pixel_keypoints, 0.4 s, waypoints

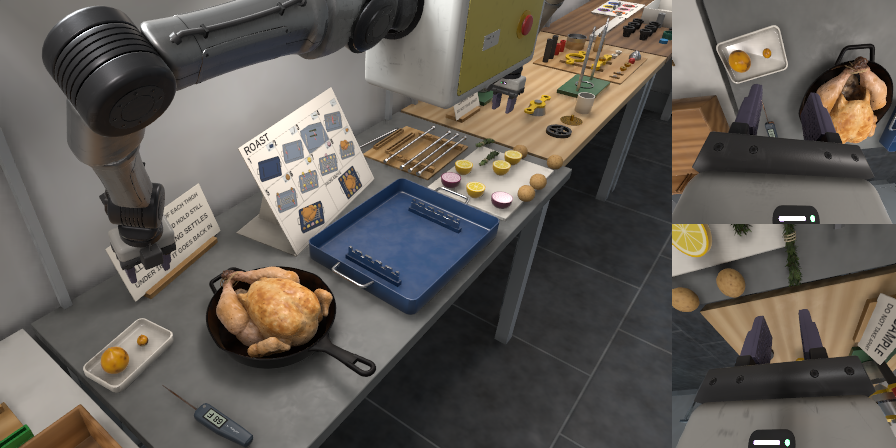R 535 -377 1742, 0 80 60, -75 -39 53, 36. L -343 75 985, -18 62 77, 82 -34 47, 50. Base. Camera 875, 0 -80 -60

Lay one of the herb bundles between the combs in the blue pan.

R658319540655376530640368530 L305499500 B500500500
